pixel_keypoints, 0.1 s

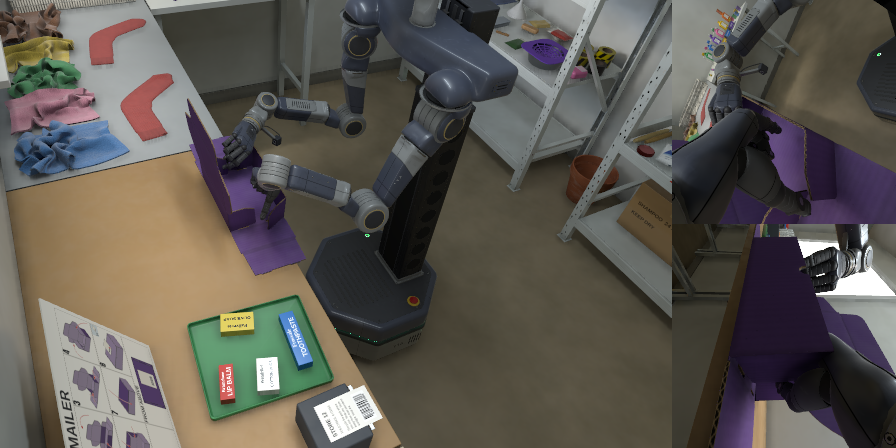R -330 -176 1574, -77 64 -2, 36 40 -84, 0, tips 16 48 120, 23 59 121, 6 45 75, -10 40 66, -21 39 60. L -190 -63 1458, -33 65 69, -3 72 -69, 67, tips 15 9 124, 15 -102 125, 6 -43 74, -10 -40 66, -21 -39 59. Base. Camera 1087, 10 -69 -72

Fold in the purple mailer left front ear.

R418373504386409503387412503t504517491i498483492m500499500r500500500l499500499 L440408489427473490431440490t500500500i500500500m500499500r500500499l500500500 B500500500
